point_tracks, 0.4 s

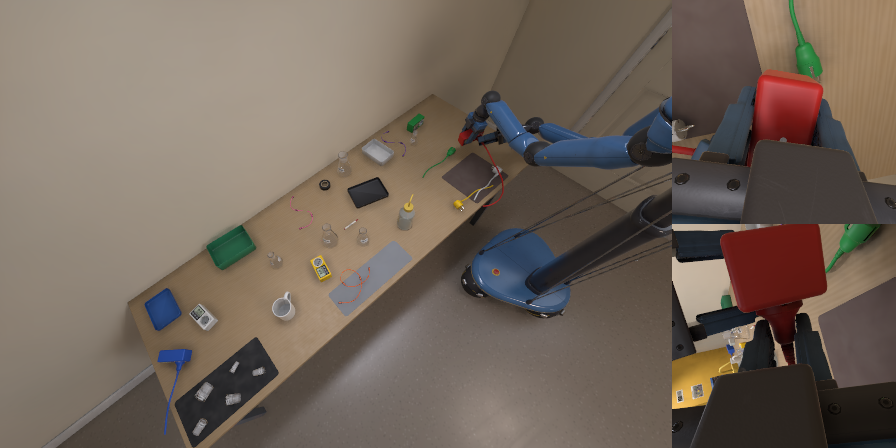R 729 -417 1408, -86 18 47, 51 22 84, 22. L 666 -444 1428, -6 45 89, -31 -86 41, 49. Base. Camera 1257, -9 -48 -87
0: (507.6, 132.1, 1.351)
1: (479.7, 138.2, 1.390)
2: (480.3, 142.0, 1.425)
10: (477.7, 117.5, 1.321)
11: (462.2, 131.1, 1.442)
12: (469.0, 141.0, 1.414)
base: (0.000, 0.000, 0.000)

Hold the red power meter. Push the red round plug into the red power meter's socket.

0: (508.4, 131.6, 1.349)
1: (480.4, 137.3, 1.384)
2: (481.1, 142.0, 1.427)
10: (477.8, 117.4, 1.321)
11: (462.8, 131.7, 1.440)
12: (468.7, 140.2, 1.416)
